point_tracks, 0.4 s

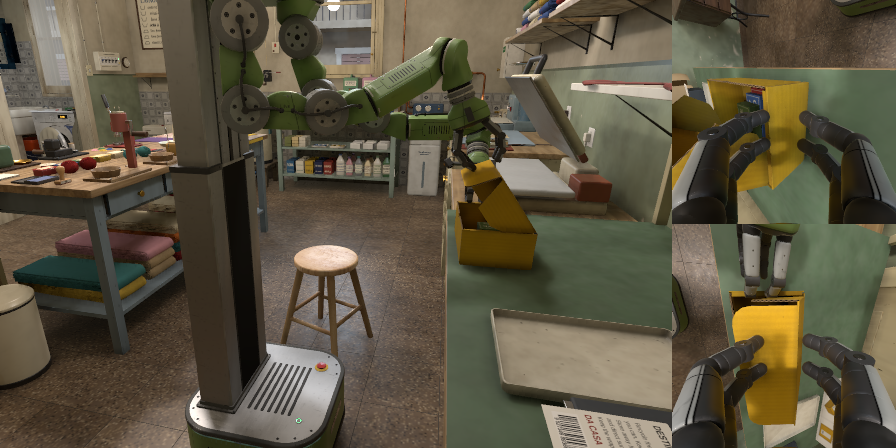R 353 -153 1014, 39 89 22, 90 -32 -30, 42, tips 18 -29 147, 18 29 147, -18 30 147, -18 -29 146. L 377 -57 1141, -16 90 -40, 19 43 88, 32, tips 19 24 147, 18 -24 146, -18 -24 147, -18 24 147. Base. Camera 1218, 0 -94 -33
0: (466.4, 111.4, 0.988)
1: (469.8, 163.7, 1.024)
2: (495.7, 154.3, 1.005)
3: (0.018, -0.029, 0.147)
4: (0.018, 0.029, 0.147)
5: (-0.018, 0.030, 0.147)
6: (-0.018, -0.029, 0.146)
10: (476.3, 164.1, 1.189)
11: (474.1, 206.3, 1.164)
12: (476.1, 197.2, 1.118)
13: (0.019, 0.024, 0.147)
14: (0.018, -0.024, 0.146)
15: (-0.018, -0.024, 0.147)
16: (-0.018, 0.024, 0.147)
base: (0.000, 0.000, 0.000)

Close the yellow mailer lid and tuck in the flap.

0: (470.8, 119.1, 0.992)
1: (470.0, 171.3, 1.030)
2: (496.5, 163.8, 1.012)
3: (0.018, -0.029, 0.146)
6: (-0.018, -0.029, 0.147)
10: (475.4, 166.8, 1.191)
11: (472.9, 207.9, 1.162)
12: (474.3, 201.8, 1.129)
14: (0.018, -0.008, 0.142)
15: (-0.018, -0.021, 0.147)
